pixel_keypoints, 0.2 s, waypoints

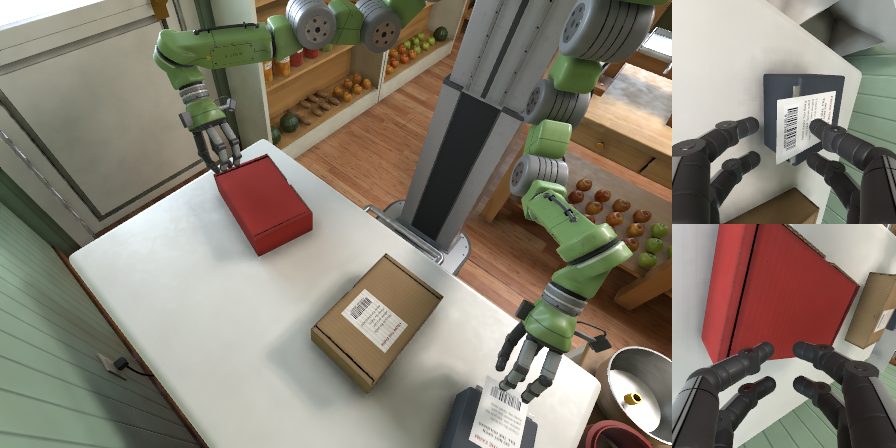R -262 -142 834, 32 89 32, 71 0 -71, 16, tips 19 -16 147, 18 16 147, -18 16 146, -18 -16 147. L 310 269 611, -36 90 25, -33 12 -94, 45, tips 18 31 147, 18 -31 146, -18 -31 147, -18 31 147. Base. Camera 1623, 5 -59 -81

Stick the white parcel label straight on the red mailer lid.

R367335500385411503394408497t500500500i500500499m500500500r500500500 L711643501679744505673716497t500500500i500500500m500500500r500500500 B500500500
